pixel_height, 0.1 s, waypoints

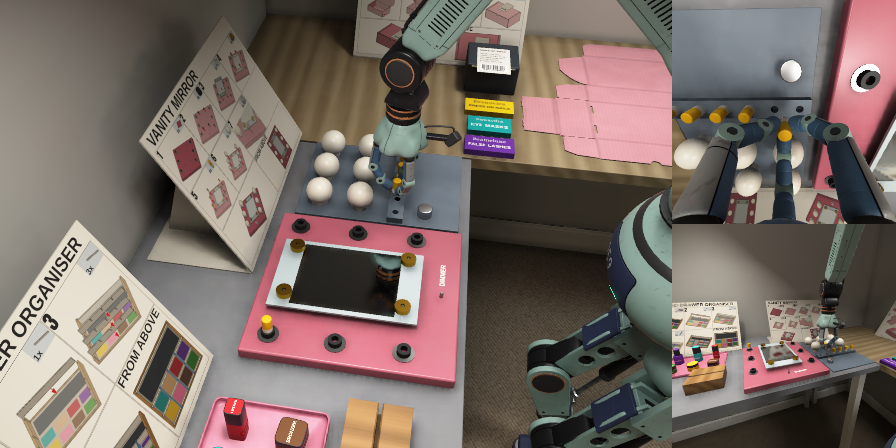R 116 773 933, -1 100 1, -65 0 -76, 10, tips 0 -13 146, 12 7 146, -11 6 146. Base. Camera 841, 0 68 73, 100 -1 0

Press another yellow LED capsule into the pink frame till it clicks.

R393186078500499500490t500510495i487492492m512493492 B500500500
